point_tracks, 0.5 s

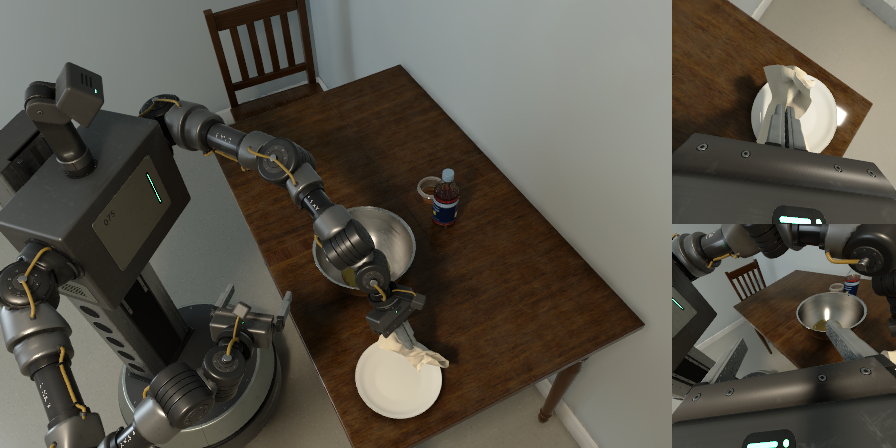R -155 142 1131, 20 -55 81, 98 10 -17, 110. L 162 260 1242, 43 79 43, -70 60 -40, 2. Camera 2016, -9 -63 -77
0: (237.7, 336.4, 1.033)
1: (227.1, 289.8, 1.142)
2: (289.2, 298.0, 1.120)
10: (387.4, 301.3, 1.190)
11: (405.4, 344.6, 1.237)
12: (411.8, 337.8, 1.246)

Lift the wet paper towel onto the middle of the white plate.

0: (237.7, 336.3, 1.033)
1: (227.1, 289.8, 1.142)
2: (289.2, 297.9, 1.120)
10: (378.9, 323.6, 1.215)
11: (397.0, 365.0, 1.263)
12: (403.0, 358.6, 1.271)
